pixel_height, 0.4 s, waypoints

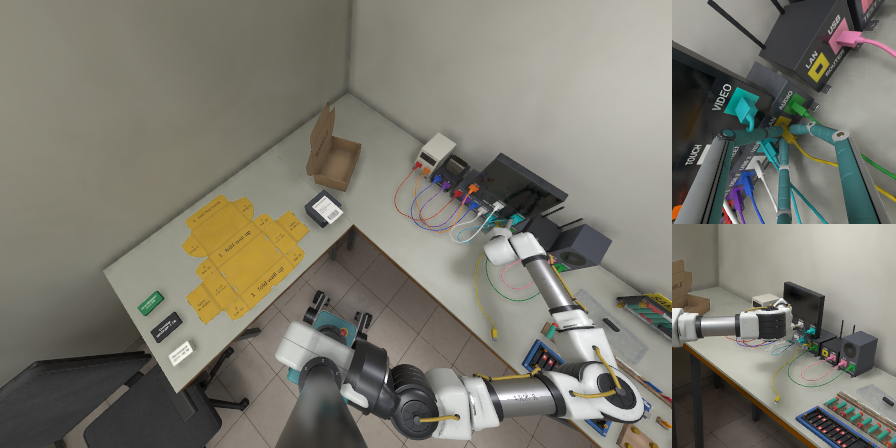R 682 885 347, 55 62 56, -41 78 -47, 12, tips 0 -8 198, 12 9 200, -12 8 200. Base. Camera 933, 0 93 37, 100 0 0

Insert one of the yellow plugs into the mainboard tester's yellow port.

R499223050500500500488t500499501i496495499m506495498 B500500500
